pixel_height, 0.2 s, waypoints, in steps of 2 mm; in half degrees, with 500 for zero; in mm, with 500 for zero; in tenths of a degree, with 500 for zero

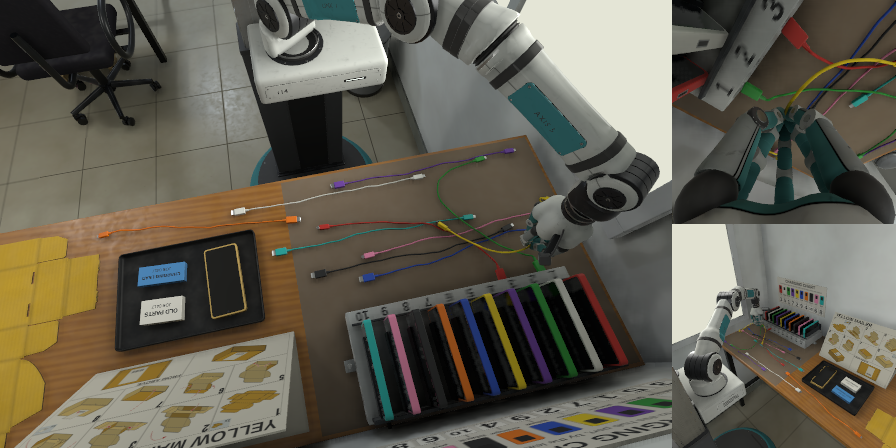R 413 700 254, 0 100 0, 2 0 100, 4, tips 0 -9 148, 10 -1 149, 3 8 150, -7 11 148, -7 -2 151. Base. Camera 1599, -2 92 39, 100 2 0

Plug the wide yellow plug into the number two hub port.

R533239449500500500496t500512493i482503490m491484489r509485490l519505490 B500500500
